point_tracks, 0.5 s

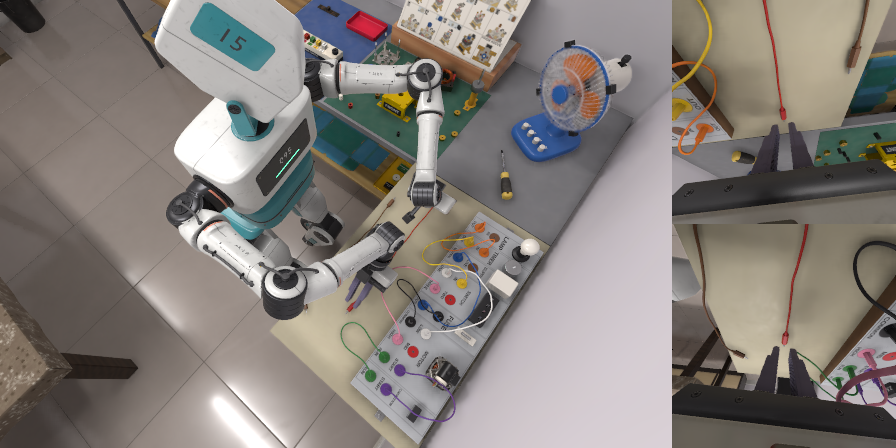R 51 220 1034, -30 73 62, 75 58 -31, 18. L 329 -89 1146, 40 -5 91, -77 -56 31, 18. Base. Camera 1096, -6 -40 -91
0: (367.6, 272.4, 0.960)
1: (347.6, 294.9, 1.040)
2: (357.7, 303.4, 1.028)
10: (432.0, 194.5, 1.037)
11: (432.7, 192.2, 1.152)
12: (442.9, 198.5, 1.140)
base: (0.000, 0.000, 0.000)

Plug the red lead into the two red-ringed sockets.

0: (368.3, 273.3, 0.975)
1: (347.9, 296.0, 1.052)
2: (358.0, 304.4, 1.040)
10: (430.1, 198.4, 1.055)
11: (431.7, 194.5, 1.169)
12: (441.6, 201.0, 1.157)
